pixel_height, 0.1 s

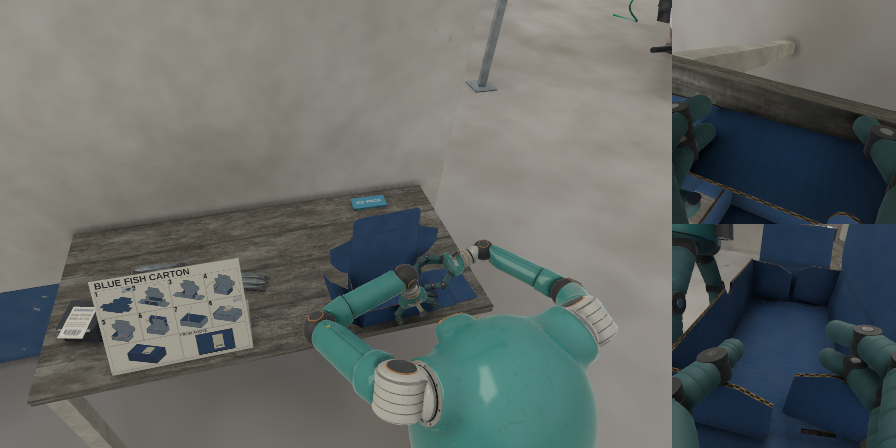R 316 1148 951, -91 24 -33, -37 -15 92, 58, tips 0 -39 146, 12 39 146, -12 34 147. L 288 1195 835, 29 95 12, -89 32 -32, 106, tips 0 62 146, 12 -61 147, -12 -61 146. Base. Camera 1236, 1 69 73, 100 -2 0

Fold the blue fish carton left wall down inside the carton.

R419279076499500499503t500499500i500500500m500503500 L416312040500499500499t500500500i500500500m500501501
